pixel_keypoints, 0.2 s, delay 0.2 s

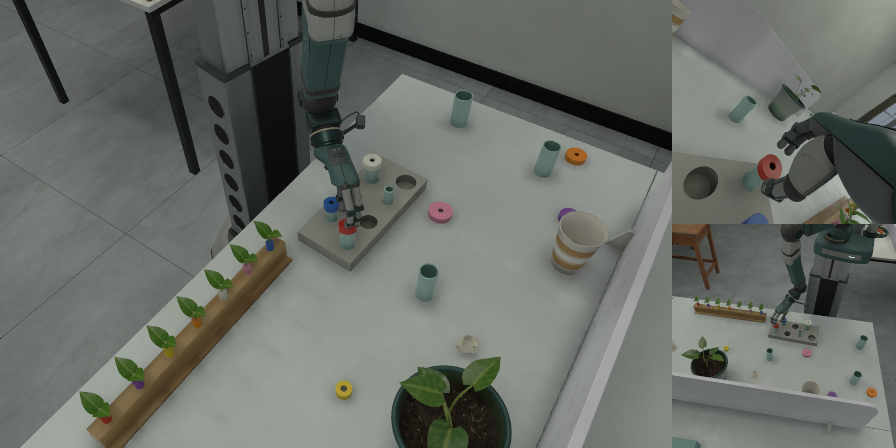R 22 -21 1106, 5 86 51, 28 48 -83, 49, tips 15 15 125, 24 79 125, 6 79 125. Base. Camera 938, 0 -65 -76

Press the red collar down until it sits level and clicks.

R507412500506480502514504508t500500500i500500501m500500500
